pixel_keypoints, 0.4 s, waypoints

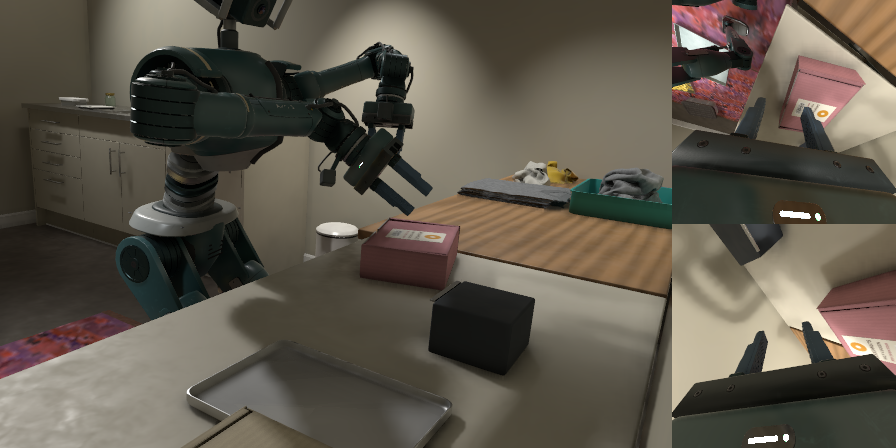R 135 -44 947, 76 65 -5, -41 53 74, 50. L 107 -153 1254, -13 99 -6, 95 11 -28, 50. Base. Camera 1157, 5 -97 -24

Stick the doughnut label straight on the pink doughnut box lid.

R524393500 L552321501561399502531396502 B500500500
